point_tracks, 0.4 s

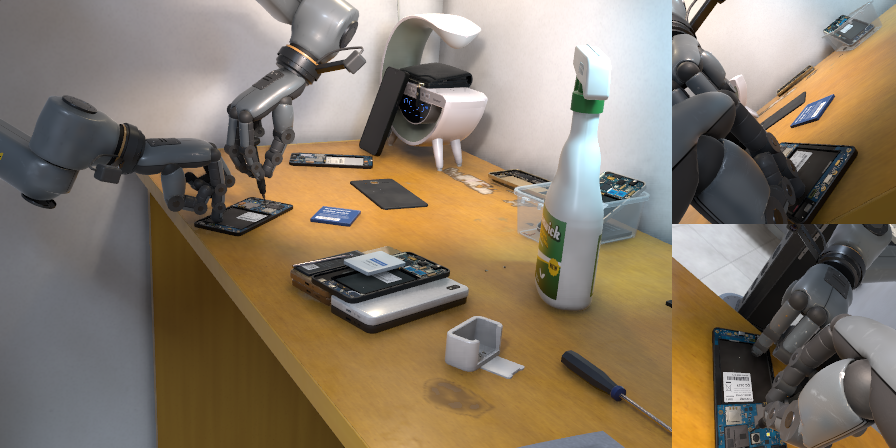R -103 -77 1187, -4 94 33, -88 12 -45, 0, tips 21 41 122, 24 53 124, 6 57 124, -14 43 56. L -156 -18 1146, 39 77 50, -79 56 -24, 0, tips 23 -44 81, 23 -39 120, 6 -44 75, -13 -40 67. Base. Camera 377, 4 -95 -32
0: (261.3, 79.9, 1.147)
1: (267.1, 166.2, 1.191)
2: (253.8, 167.6, 1.182)
3: (0.021, 0.041, 0.122)
4: (0.024, 0.053, 0.124)
5: (0.006, 0.057, 0.124)
6: (-0.014, 0.043, 0.056)
10: (174.1, 135.7, 1.086)
11: (211.9, 214.0, 1.144)
12: (224.3, 205.6, 1.149)
13: (0.023, -0.044, 0.081)
14: (0.023, -0.039, 0.120)
15: (0.006, -0.044, 0.075)
16: (-0.013, -0.040, 0.067)
base: (0.000, 0.000, 0.000)

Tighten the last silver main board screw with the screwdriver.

0: (262.4, 77.4, 1.146)
1: (268.1, 163.9, 1.190)
2: (254.7, 165.2, 1.181)
3: (0.017, 0.054, 0.117)
4: (0.024, 0.051, 0.123)
5: (0.006, 0.042, 0.116)
10: (174.7, 140.6, 1.090)
11: (211.5, 218.6, 1.147)
12: (223.9, 210.3, 1.152)
13: (0.023, -0.044, 0.080)
14: (0.023, -0.037, 0.118)
15: (0.006, -0.044, 0.076)
